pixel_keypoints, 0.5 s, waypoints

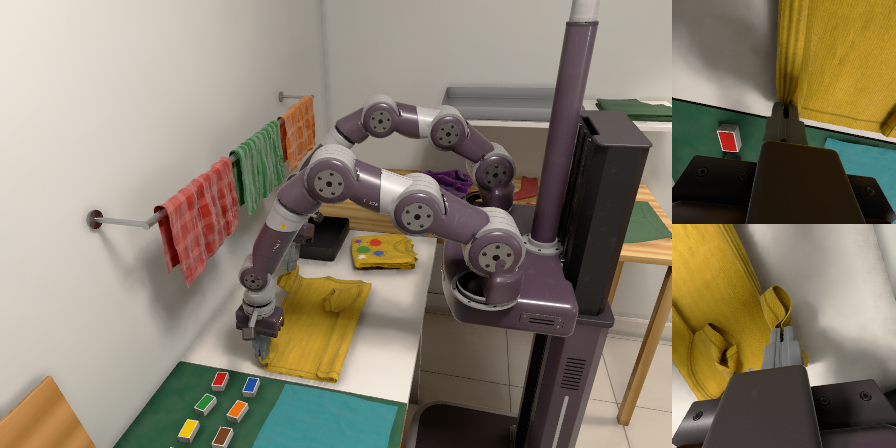R -125 113 1286, -14 97 20, -86 -22 46, 2. L -169 291 1080, -3 87 50, 96 16 -22, 3. Base. Camera 1565, -5 -88 -48

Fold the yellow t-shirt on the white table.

R483495483482562483477561477 L441631489445692492432687492 B500500500
